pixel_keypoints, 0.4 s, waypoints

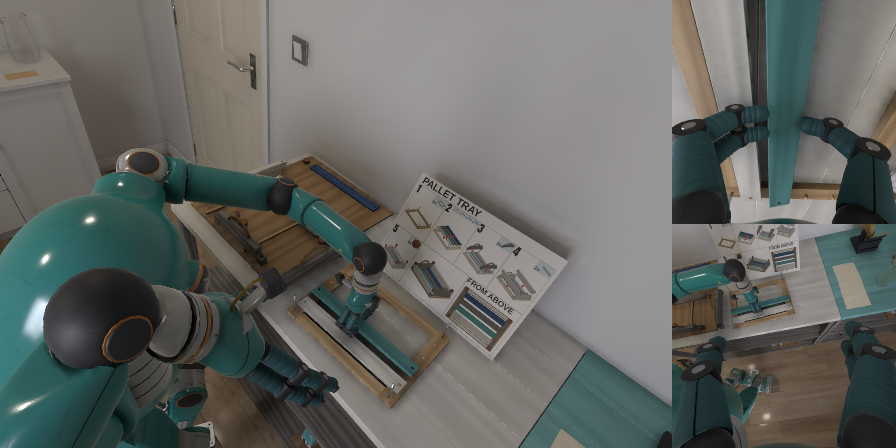R -58 139 481, 45 31 84, 57 63 -54, 126, tips 0 -75 146, 12 74 147, -12 74 147. L 55 252 1005, -8 76 64, 69 -42 59, 30, tips 0 25 130, 12 -22 130, -12 -22 130. Base. Camera 1683, 10 -75 -66

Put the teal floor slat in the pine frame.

R382658500 L527602502525643498516654507t500490495i500507498m500507498 B500500500
